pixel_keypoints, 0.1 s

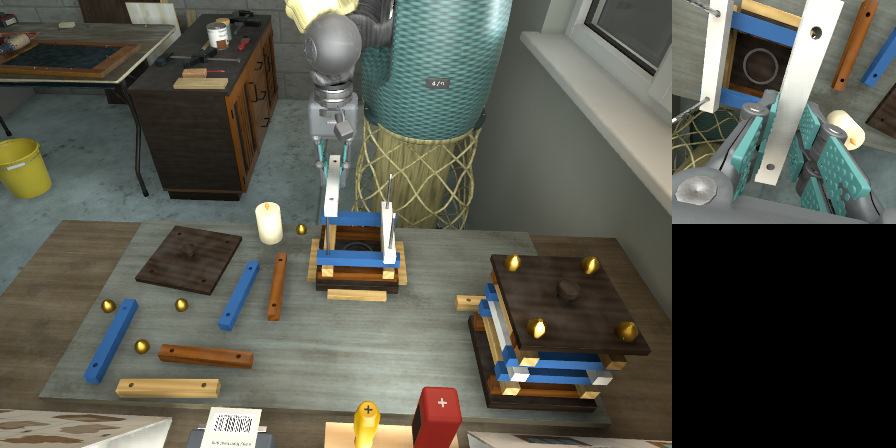R -4 -98 776, 0 75 67, -100 -3 4, 21. Base. Camera 1514, 0 -74 -67

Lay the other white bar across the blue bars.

R493333501500422501489421500 B500500500
